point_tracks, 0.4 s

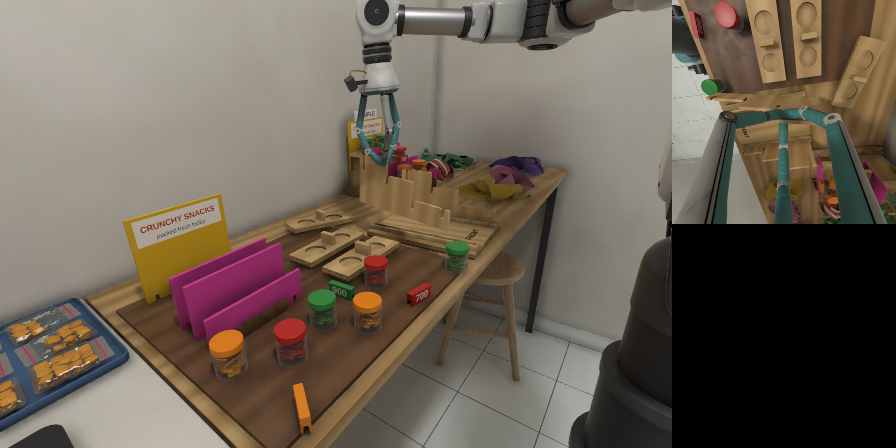R 105 -144 807, 10 92 37, -21 -35 91, 1, tips 0 -6 198, 3 1 198, -10 5 199. Base. Camera 370, -6 -93 -36
0: (378.6, 104.2, 0.762)
1: (382.9, 160.4, 0.797)
2: (379.9, 158.7, 0.817)
3: (0.000, -0.006, 0.198)
4: (0.003, 0.001, 0.198)
5: (-0.010, 0.005, 0.199)
base: (0.000, 0.000, 0.000)

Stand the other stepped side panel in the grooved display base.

0: (398.5, 124.1, 0.797)
1: (404.7, 177.2, 0.828)
2: (397.5, 174.8, 0.855)
3: (0.000, 0.006, 0.193)
4: (-0.015, -0.009, 0.189)
5: (0.009, -0.005, 0.190)
